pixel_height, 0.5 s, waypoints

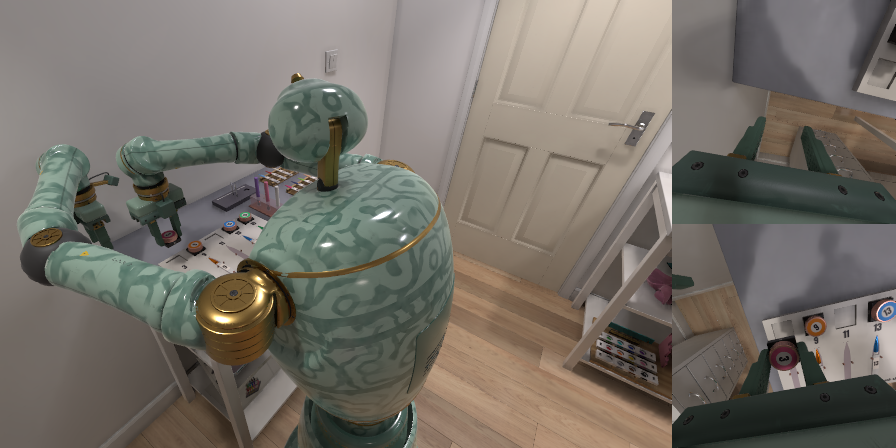R -397 520 644, 1 100 0, 58 0 82, 37. L -570 544 644, 0 100 0, 82 0 -58, 50. Base. Camera 625, 2 59 81, 100 -3 0

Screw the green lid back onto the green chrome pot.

R173253045500500501485 L100241081500500500500 B500500500
